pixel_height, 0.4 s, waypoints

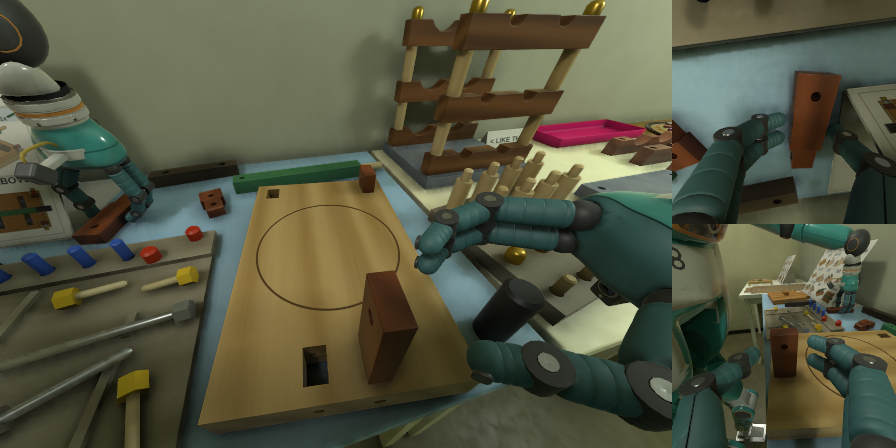R 76 119 77, -97 22 -9, -10 -3 99, 51, tips 0 -35 145, 12 33 146, -12 33 146. L -347 224 305, -8 99 9, -99 -7 -10, 46, tips 0 57 146, 12 -6 146, -12 -7 146. Base. Head 0 40. Camera 244, 0 64 77, 100 0 0

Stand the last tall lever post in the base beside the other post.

R461293124500500500501t500500500i500500500m500500500 L128210018500500500483t500480500i500502499m500514489 B500500500 E500500
